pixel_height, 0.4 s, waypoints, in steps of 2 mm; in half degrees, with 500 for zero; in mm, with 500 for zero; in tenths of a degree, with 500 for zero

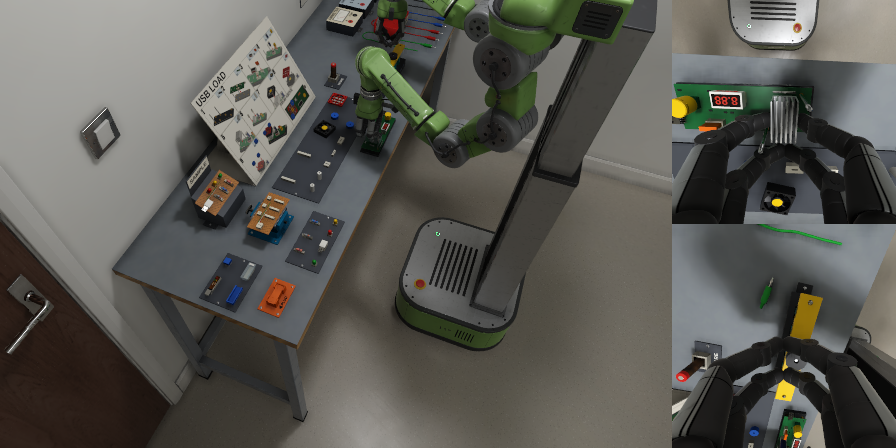R 171 1011 1466, 0 100 0, 99 0 -16, 0, tips 18 -7 146, 18 6 146, -18 5 146, -18 -8 146. L 92 1092 1119, 0 100 0, -37 0 -93, 21, tips 18 18 147, 18 -19 146, -18 -4 146, -18 7 146. Base. Camera 1997, 0 81 58, 100 1 0

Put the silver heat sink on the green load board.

R389039493500501500500t500502499i500496498m500497498r500503499 L367135446500500500486t500499499i500501500m500501499r500499499 B500500500
